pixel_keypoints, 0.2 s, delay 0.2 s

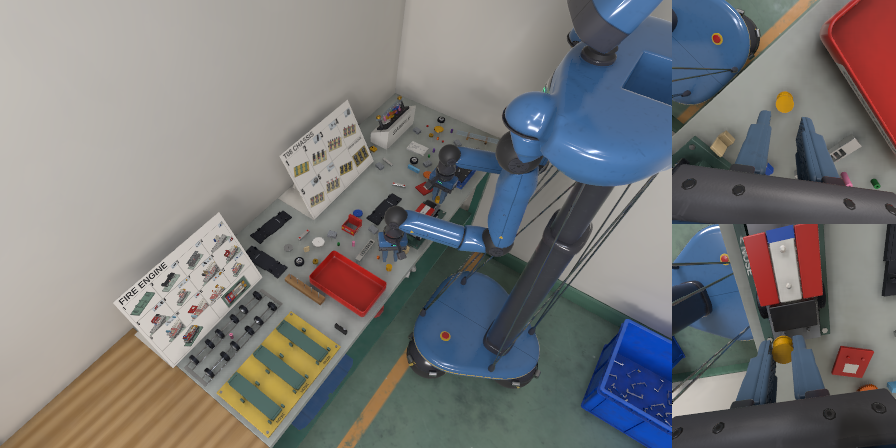R 396 -101 1797, 0 62 78, -80 -47 38, 20. L 193 118 1671, 0 62 78, -100 4 -3, 29. Base. Camera 1444, 0 -62 -78

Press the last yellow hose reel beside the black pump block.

R606427500603461502598458498 L556518501 B500500500
